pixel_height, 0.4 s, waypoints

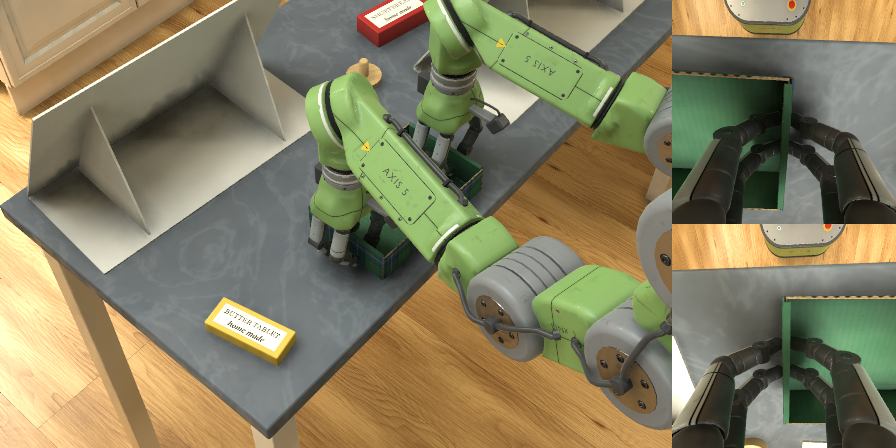R 130 987 911, 0 100 1, -67 0 -74, 3, tips 18 -7 143, 18 12 144, -18 11 144, -18 -8 143. L -10 994 756, 0 100 -1, -66 0 -75, 2, tips 18 10 144, 18 -8 145, -18 -10 144, -18 8 144. Base. Camera 1008, -2 78 63, 100 3 0

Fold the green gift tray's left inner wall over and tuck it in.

R442155022500500500503t500498500i500501500m500501500r500498500 L346245014500500500503t500502500i500499500m500499500r500502500 B500500500
